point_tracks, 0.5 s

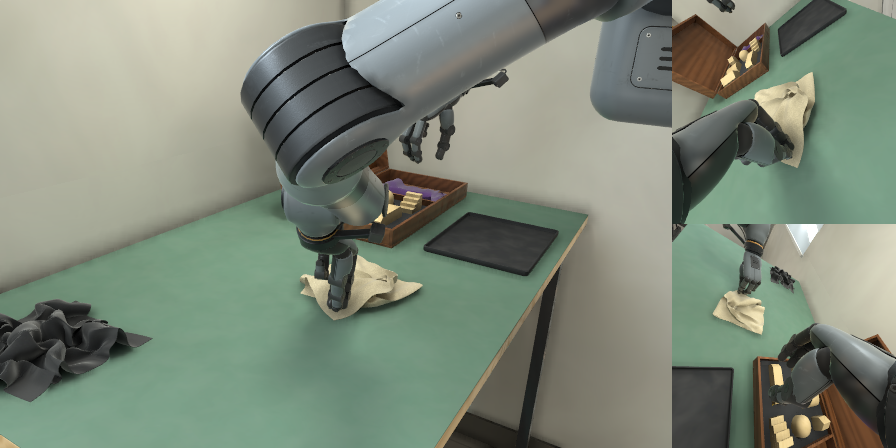R 186 -142 1167, -3 94 35, -90 12 -42, 40, tips 17 19 124, 26 75 125, 6 75 125, -13 40 67. L 4 119 905, -4 95 31, -25 29 -92, 0, tips 16 -43 124, 24 -49 125, 6 -46 124, -13 -41 58. Base. Camera 1224, 4 -94 -34
0: (432.8, 92.1, 1.125)
1: (439.5, 151.4, 1.180)
2: (414.8, 153.6, 1.154)
3: (0.017, 0.019, 0.124)
4: (0.026, 0.075, 0.125)
5: (0.006, 0.075, 0.125)
6: (-0.013, 0.040, 0.067)
10: (340.8, 226.5, 0.868)
11: (336.2, 302.0, 0.896)
12: (339.3, 296.7, 0.914)
13: (0.016, -0.043, 0.124)
14: (0.024, -0.049, 0.125)
15: (0.006, -0.046, 0.124)
16: (-0.013, -0.041, 0.058)
base: (0.000, 0.000, 0.000)

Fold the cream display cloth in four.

0: (432.9, 91.9, 1.125)
1: (439.6, 151.3, 1.180)
2: (415.0, 153.4, 1.154)
4: (0.026, 0.076, 0.125)
6: (-0.013, 0.041, 0.066)
10: (342.5, 209.1, 0.865)
11: (337.8, 285.4, 0.892)
12: (341.0, 280.3, 0.911)
13: (0.017, -0.043, 0.124)
14: (0.024, -0.052, 0.125)
15: (0.006, -0.051, 0.125)
16: (-0.013, -0.041, 0.061)
